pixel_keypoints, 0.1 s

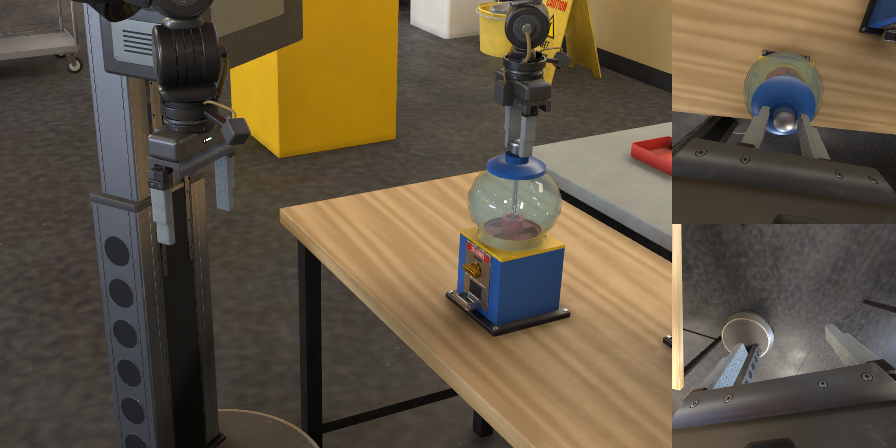R -175 -10 1291, 0 91 41, -50 36 -79, 110. L 309 -134 1744, 0 91 41, 33 39 -86, 40. Camera 909, 0 -91 -41

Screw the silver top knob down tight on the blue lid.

R355352500 L685278500696385505665375495
